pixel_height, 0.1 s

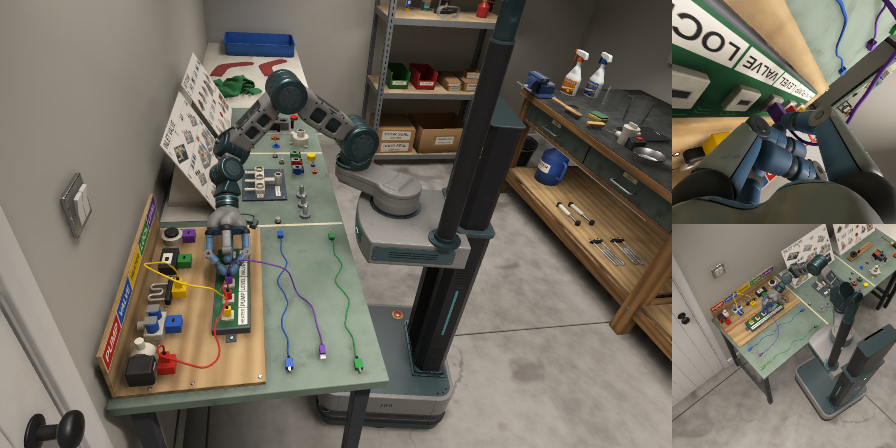R -214 756 804, 13 62 -78, 11 -79 -61, 0, tips 0 21 128, 9 0 156, 0 -19 96, -9 0 156. Base. Camera 834, 5 59 80, 100 -8 0

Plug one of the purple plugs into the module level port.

R228269074501500500501t500507493i486500492m500495503r518500489 B500500500
